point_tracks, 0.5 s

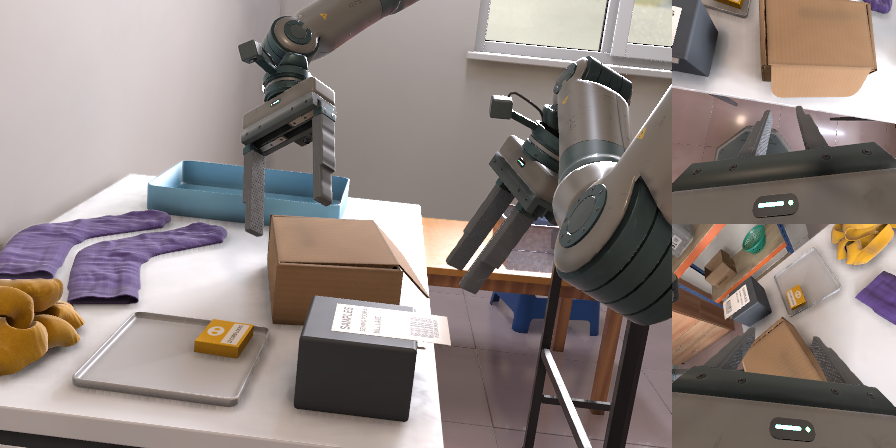R -60 -18 1040, 2 88 -48, -76 33 56, 105. L 161 57 1044, -51 79 33, -17 -47 87, 45. Camera 374, 9 -96 -25
0: (286.8, 129.5, 1.098)
1: (324.4, 191.2, 1.005)
2: (250.9, 225.2, 1.075)
10: (520.3, 191.5, 1.004)
11: (456.5, 255.9, 1.072)
12: (472.4, 282.9, 1.016)

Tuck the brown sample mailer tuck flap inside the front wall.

0: (292.1, 150.7, 1.114)
1: (327.6, 204.5, 1.011)
2: (257.7, 244.5, 1.081)
10: (488.7, 210.5, 1.078)
11: (431.5, 278.2, 1.130)
12: (442.6, 294.9, 1.067)
